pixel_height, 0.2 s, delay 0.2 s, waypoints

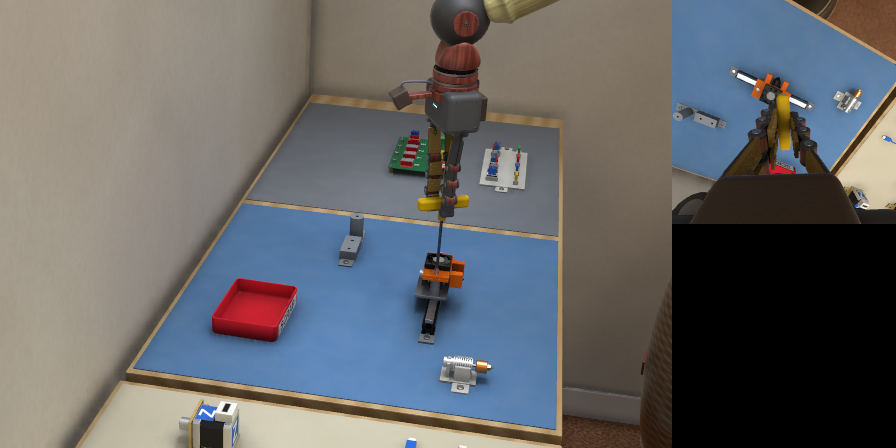R 188 651 1466, 1 100 0, 29 0 -96, 14. Camera 844, 2 43 90, 100 -4 0

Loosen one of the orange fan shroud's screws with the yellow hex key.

R442204187500496500486
